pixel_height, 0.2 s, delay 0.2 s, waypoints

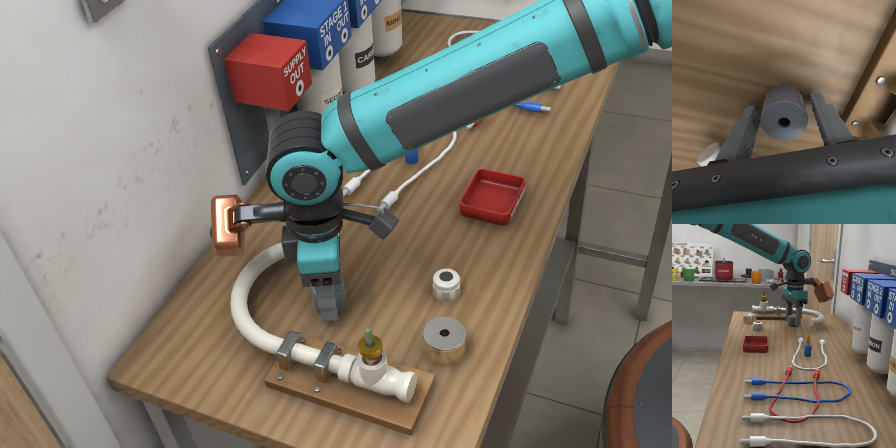R -93 734 678, 0 100 0, 1 0 -100, 57. Camera 755, -8 67 74, 99 11 0

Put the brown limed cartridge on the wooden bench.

R327285035500500500500
